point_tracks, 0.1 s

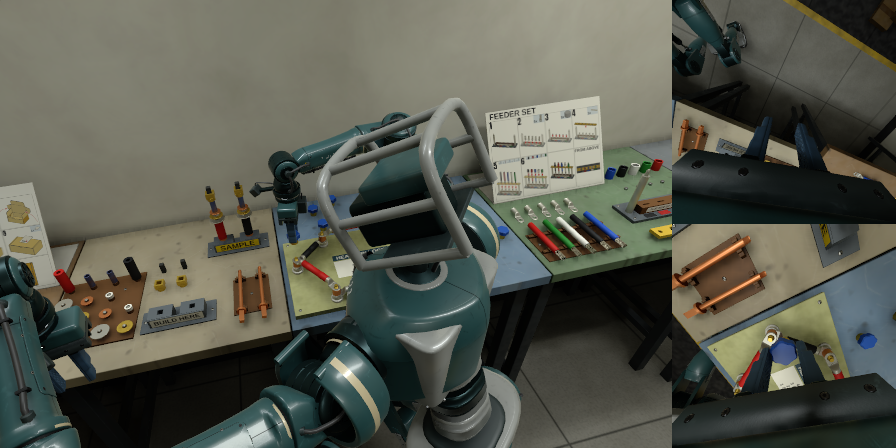R -116 26 1095, 5 78 62, -1 -62 78, 34. L -409 240 631, 6 78 62, -90 31 -30, 33. Base. Camera 822, -6 -78 -62
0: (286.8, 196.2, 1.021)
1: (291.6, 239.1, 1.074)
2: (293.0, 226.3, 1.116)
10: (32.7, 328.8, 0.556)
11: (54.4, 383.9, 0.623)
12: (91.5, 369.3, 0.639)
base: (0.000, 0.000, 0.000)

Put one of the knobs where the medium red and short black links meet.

0: (287.6, 205.7, 1.010)
1: (292.5, 247.2, 1.068)
2: (293.6, 237.0, 1.101)
10: (32.8, 328.9, 0.556)
11: (54.4, 384.0, 0.623)
12: (91.6, 369.4, 0.639)
